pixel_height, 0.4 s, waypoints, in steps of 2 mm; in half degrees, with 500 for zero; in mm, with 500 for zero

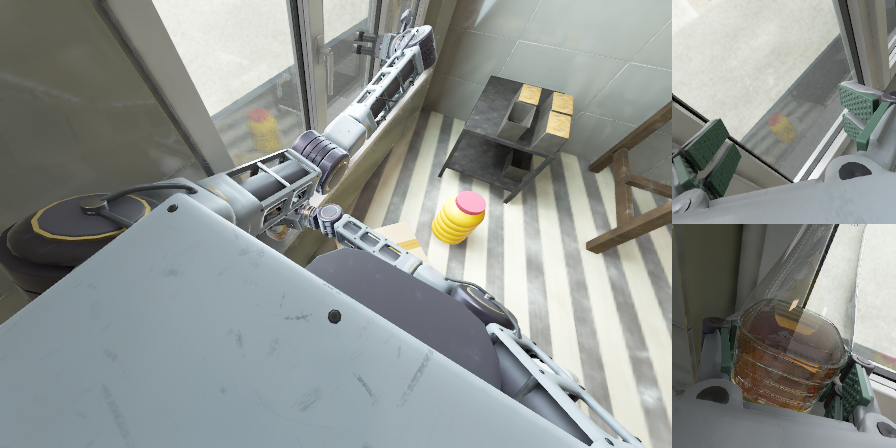R -227 582 432, -93 18 33, 34 0 94, 75. L 112 301 867, -41 26 87, 90 26 35, 112. Camera 1207, 0 84 54, 100 0 0

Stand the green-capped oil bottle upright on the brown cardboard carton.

R268206321500500500491 L370045453
